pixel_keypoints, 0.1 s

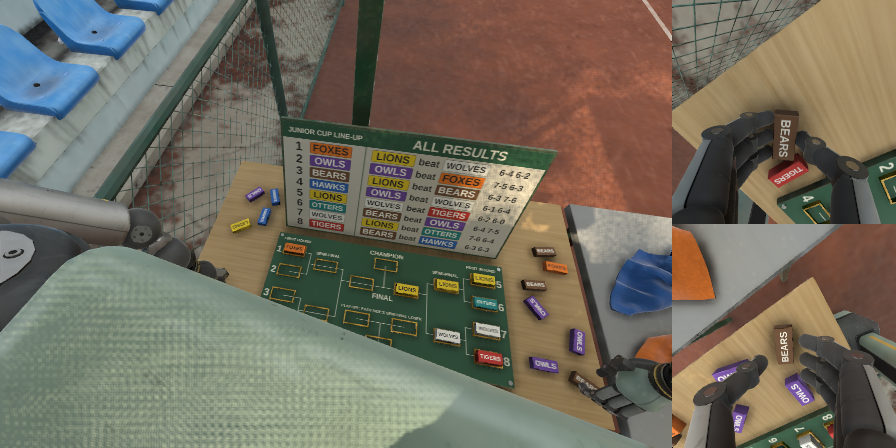R 592 357 647, 0 50 87, -64 66 -38, 36, tips 0 -28 145, 23 26 147, 0 26 147, -23 26 147. L -330 179 774, 0 49 87, 72 -60 34, 22, tips 0 21 144, 23 -19 146, 0 -19 147, -23 -19 146. Base. Head 20 60. Camera 798, 0 -49 -87

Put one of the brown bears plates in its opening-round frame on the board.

R812734499t500500501i500500500m500500500r500501500 L362570467384589469377600475t500468483i500517493m500516493r500517493 B500500500 E499500
